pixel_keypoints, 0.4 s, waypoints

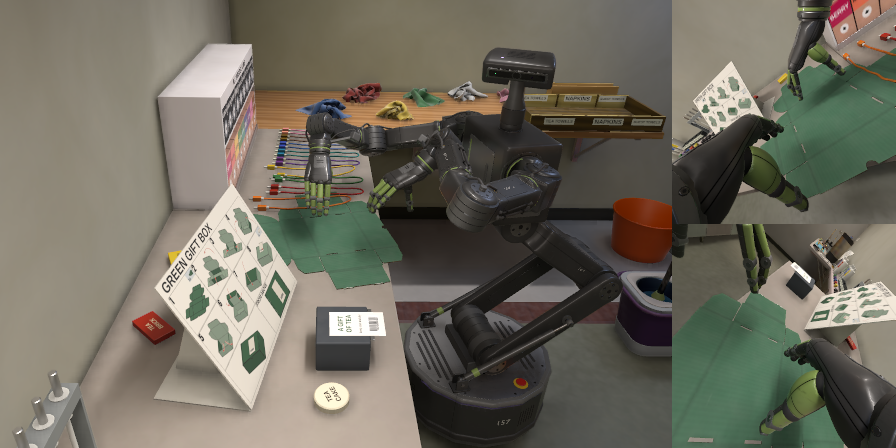R -34 -63 1576, -2 87 50, 0 50 -87, 96, tips 15 -12 123, 21 105 124, 4 106 125, -13 106 122, -28 104 102. L 149 -47 1487, -17 88 44, 95 4 30, 96, tips 15 12 123, 21 -105 124, 4 -106 125, -13 -107 122, -28 -104 102. Base. Camera 804, 2 -87 -49

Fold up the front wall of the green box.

R486430531485474524487496535t500514501i500487501m500486500r500486500l501490505 L564429541566489534537483538t500484501i500516501m500515500r500515500l501513506 B500500500
